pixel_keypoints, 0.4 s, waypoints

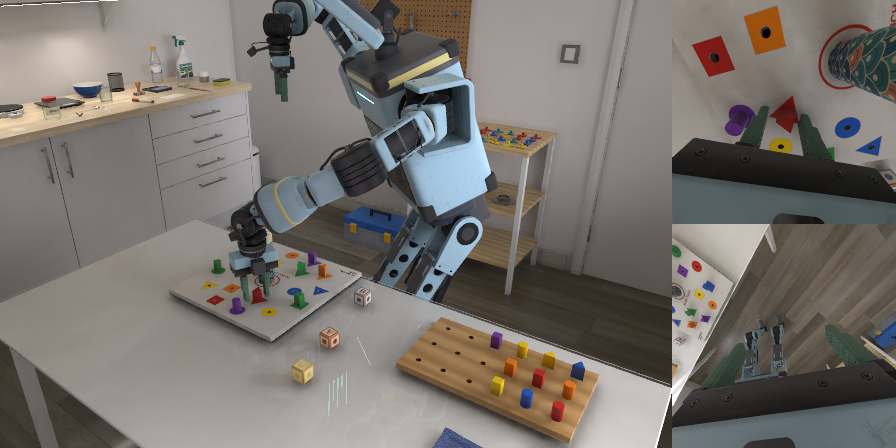R -175 -416 1760, 1 91 41, -24 -40 88, 110. L -202 176 1397, 1 91 42, 90 -20 40, 42. Base. Camera 778, -1 -91 -42

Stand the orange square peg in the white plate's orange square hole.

R443247500 L420514482435574482410582482 B500500500
